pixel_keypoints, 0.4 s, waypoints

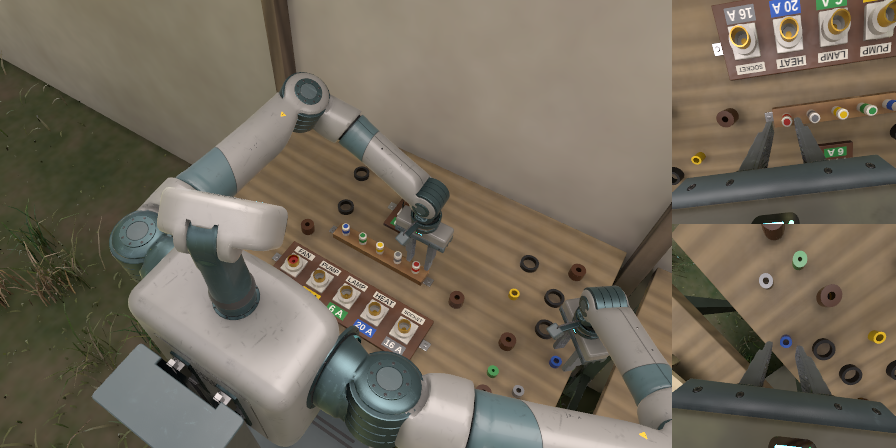R 524 302 1271, 4 57 82, -15 -81 57, 43. L 212 92 1405, 4 57 82, -83 -44 35, 39. Base. Camera 1292, -4 -57 -82

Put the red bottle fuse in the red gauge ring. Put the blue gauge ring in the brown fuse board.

R740663503729713502718675502 L585513500571544500591560500 B500500500
